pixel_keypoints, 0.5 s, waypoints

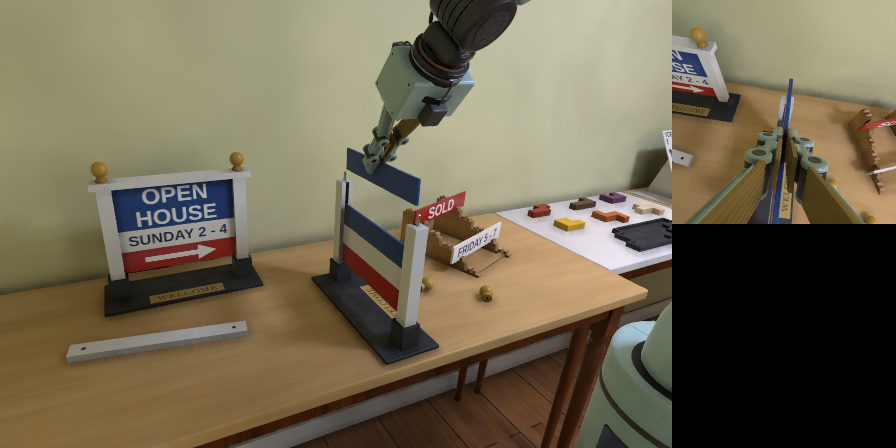R 76 -124 867, -31 48 82, 89 -15 42, 4. Base. Camera 566, 4 -92 -40

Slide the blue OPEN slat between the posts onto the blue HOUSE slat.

R563362514534423513541421510 B500500500
